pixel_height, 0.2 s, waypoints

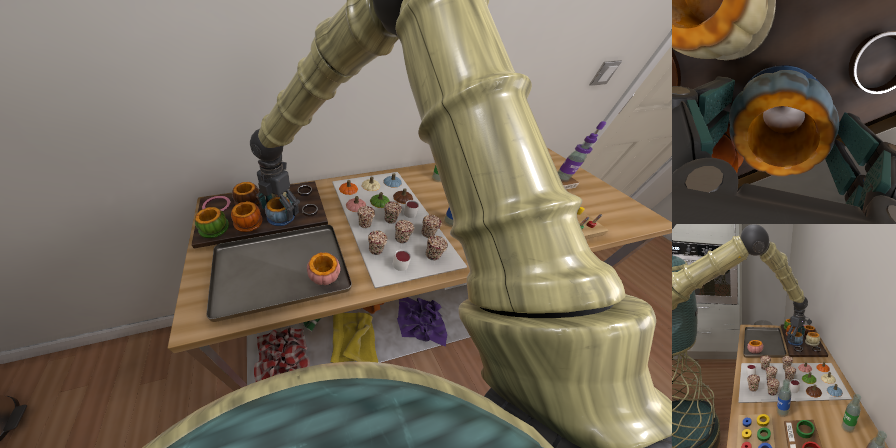R -187 567 630, -1 100 -1, 86 1 -52, 98. Base. Head -16 45. Camera 620, 0 71 70, 100 0 0

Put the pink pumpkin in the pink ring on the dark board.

R278205070500500500500 B500500500
